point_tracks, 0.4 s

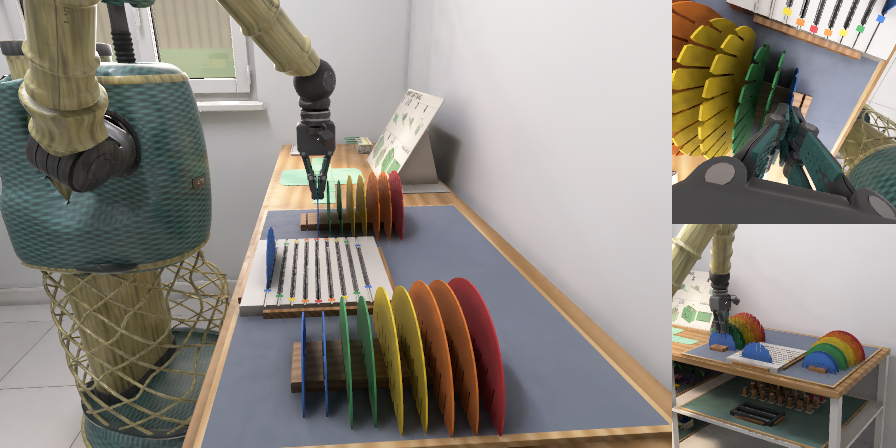R -42 -78 900, 1 93 38, -100 3 -5, 2. Camera 364, -1 -93 -38
0: (315.0, 134.5, 0.854)
1: (321.3, 188.1, 0.900)
2: (311.7, 188.4, 0.899)

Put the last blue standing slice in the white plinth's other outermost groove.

0: (314.8, 131.2, 0.851)
1: (320.9, 185.2, 0.897)
2: (312.0, 185.4, 0.896)
